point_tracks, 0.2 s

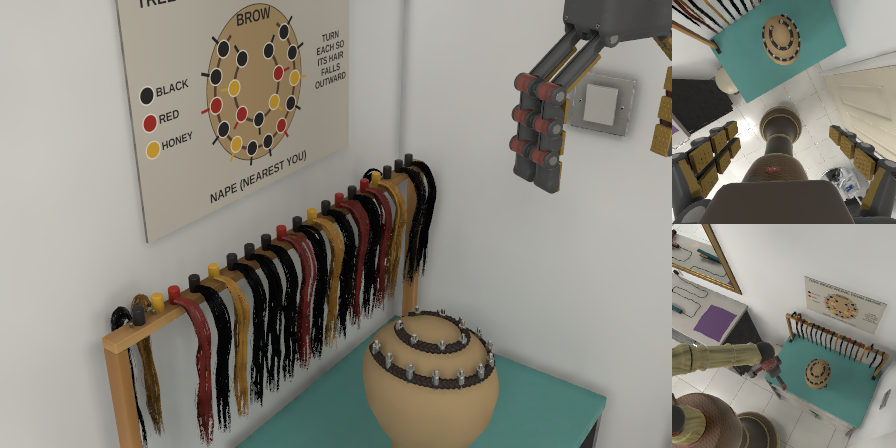R 230 -48 663, 1 89 45, 89 -21 40, 132. Base. Camera 1543, 0 -89 -45
0: (623.4, 27.7, 0.608)
1: (531.1, 184.2, 0.632)
2: (664.1, 152.4, 0.693)
base: (0.000, 0.000, 0.000)

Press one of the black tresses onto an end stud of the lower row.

0: (624.3, 28.1, 0.613)
1: (532.6, 183.3, 0.637)
2: (664.6, 152.2, 0.697)
base: (0.017, -0.025, 0.024)
